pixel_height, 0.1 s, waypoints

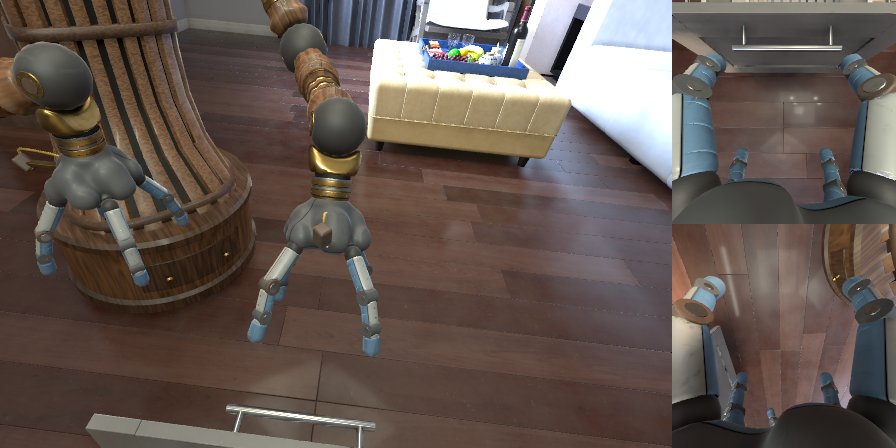R -354 451 483, 0 100 0, 77 0 64, 195, tips 0 -110 179, 109 0 179, 0 109 179, -109 0 179. L 7 454 344, -4 86 -50, -76 -35 -55, 195, tips 0 107 179, 108 0 179, 0 -108 179, -108 0 179. Camera 727, 5 62 78, 100 -7 0

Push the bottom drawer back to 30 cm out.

R119239276500500500500 L318311276502500500499t500504499i501500500m500498500r498500500
